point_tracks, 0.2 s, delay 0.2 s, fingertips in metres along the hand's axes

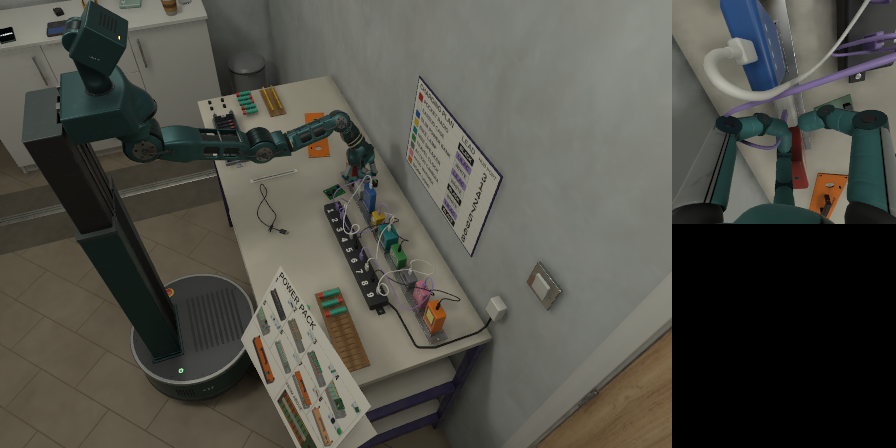R 89 -162 1705, 7 64 76, -91 -27 30, 10, tips 0 -5 138, 22 13 134, -9 5 141. Base. Camera 1298, 1 -64 -77
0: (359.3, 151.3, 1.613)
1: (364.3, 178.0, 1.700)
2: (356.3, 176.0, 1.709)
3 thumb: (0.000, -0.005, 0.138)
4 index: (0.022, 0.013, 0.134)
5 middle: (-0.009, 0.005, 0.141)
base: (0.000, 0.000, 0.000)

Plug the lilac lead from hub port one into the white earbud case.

0: (359.3, 154.1, 1.622)
1: (362.5, 180.4, 1.710)
2: (357.3, 179.0, 1.716)
3 thumb: (0.000, 0.003, 0.134)
4 index: (0.023, 0.013, 0.134)
5 middle: (0.004, -0.003, 0.132)
